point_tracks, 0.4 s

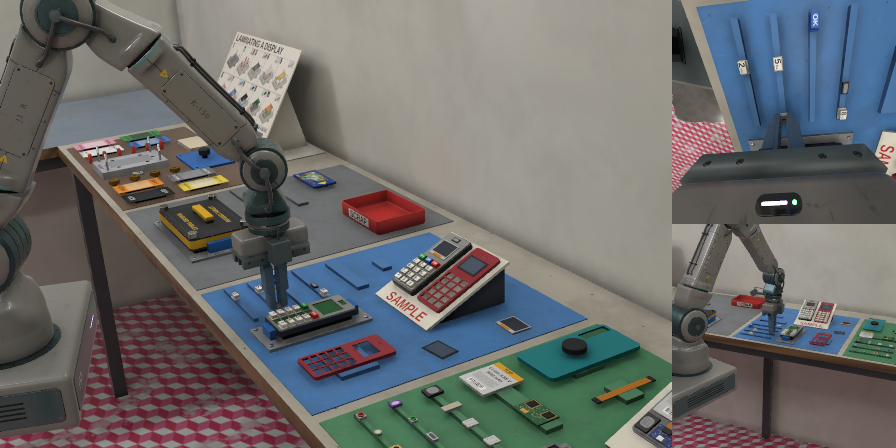R -94 119 1392, 7 93 36, 89 -22 40, 8. Base. Camera 631, -7 -93 -36
0: (268.2, 228.0, 1.348)
1: (267.4, 300.4, 1.386)
2: (283.6, 295.8, 1.397)
base: (0.000, 0.000, 0.000)

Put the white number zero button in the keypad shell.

0: (266.3, 214.0, 1.308)
1: (265.6, 288.9, 1.346)
2: (282.3, 284.3, 1.357)
